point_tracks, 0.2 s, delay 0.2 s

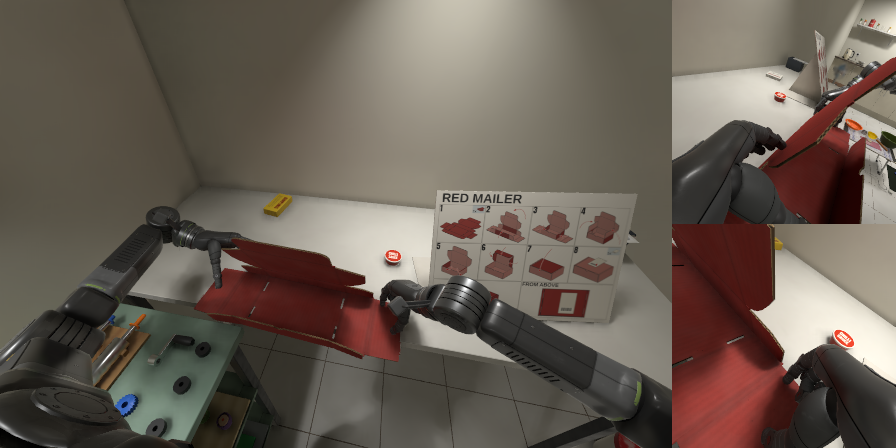R 124 217 601, -23 78 58, -21 -62 75, 37, tips 15 11 124, 15 82 125, 6 44 74, -10 40 66, -22 39 60. L -229 114 616, 53 84 -14, -81 45 -39, 96, tips 15 12 123, 21 -96 126, 4 -106 125, -13 -107 122, -28 -104 102. Base. Head 22 38. Camera 1392, -1 -77 -64
0: (407.5, 281.6, 0.531)
1: (391.8, 325.2, 0.579)
2: (383.2, 303.8, 0.622)
3: (0.015, 0.011, 0.124)
4: (0.015, 0.082, 0.125)
5: (0.006, 0.044, 0.074)
6: (-0.010, 0.040, 0.066)
7: (-0.022, 0.039, 0.060)
10: (218.4, 228.4, 0.633)
11: (217.8, 282.4, 0.594)
12: (263.1, 257.8, 0.639)
13: (0.015, 0.012, 0.123)
14: (0.021, -0.096, 0.126)
15: (0.004, -0.106, 0.125)
16: (-0.013, -0.107, 0.122)
17: (-0.028, -0.104, 0.102)
base: (0.000, 0.000, 0.000)
head: (0.386, 0.661)

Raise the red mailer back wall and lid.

0: (406.9, 286.8, 0.538)
1: (390.1, 326.1, 0.593)
2: (384.0, 310.3, 0.624)
3: (0.015, 0.016, 0.124)
4: (0.014, 0.083, 0.125)
5: (0.006, 0.044, 0.075)
6: (-0.010, 0.040, 0.065)
7: (-0.021, 0.039, 0.059)
10: (225.1, 234.0, 0.624)
11: (218.3, 288.8, 0.612)
12: (264.7, 270.7, 0.633)
13: (0.015, 0.013, 0.124)
14: (0.021, -0.094, 0.127)
16: (-0.013, -0.107, 0.121)
17: (-0.028, -0.104, 0.103)
